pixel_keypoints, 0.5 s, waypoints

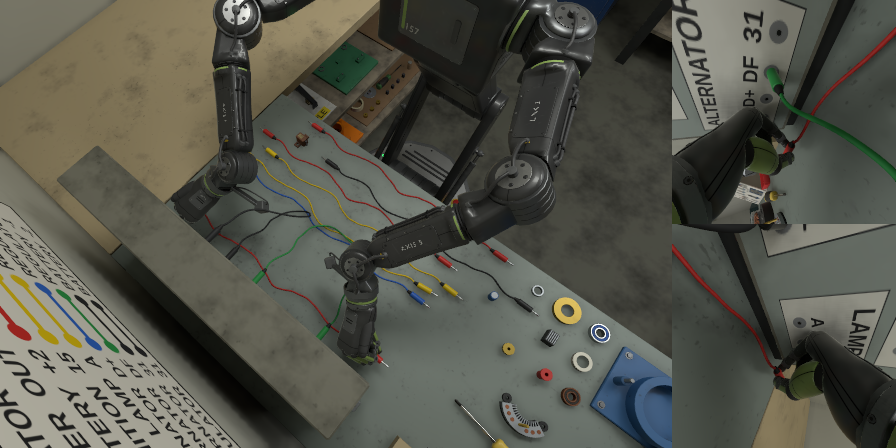R -347 -43 977, -47 -8 88, -62 74 -26, 1, tips 15 35 124, 16 58 127, 6 44 65, -10 42 58, -22 41 53. L 75 267 834, 54 64 54, 62 -74 26, 1, tips 14 -36 125, 16 -59 126, 7 -44 65, -10 -42 58, -22 -41 53. Base. Camera 922, -5 -37 -93

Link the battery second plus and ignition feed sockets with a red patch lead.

R377414429365419434362427435t502512496i502487496m500500499r500500499l500500499 L526589432556643434551651437t502489497i502511496m500499499r500500499l501499499 B500500500
